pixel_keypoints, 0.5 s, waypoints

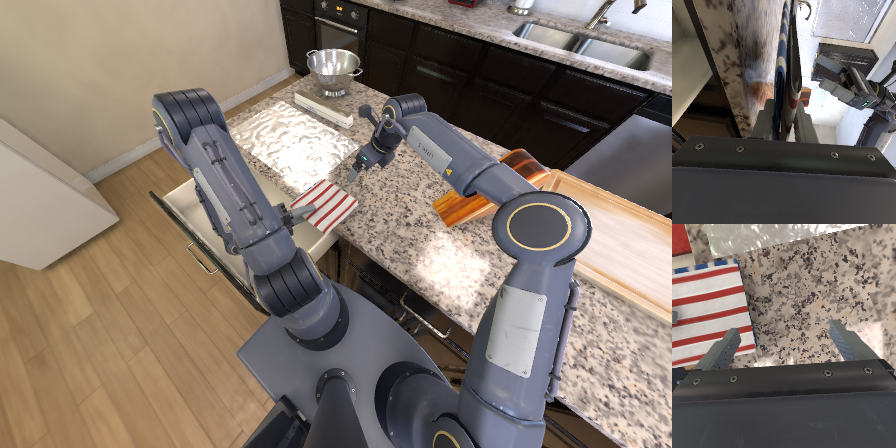R 87 -167 671, -23 27 93, 73 -59 35, 110. L -75 -39 682, 88 -36 31, 6 -56 -82, 22. Camera 1536, 0 -51 -86

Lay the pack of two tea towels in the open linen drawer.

R545380500 L388514421433496467433502438
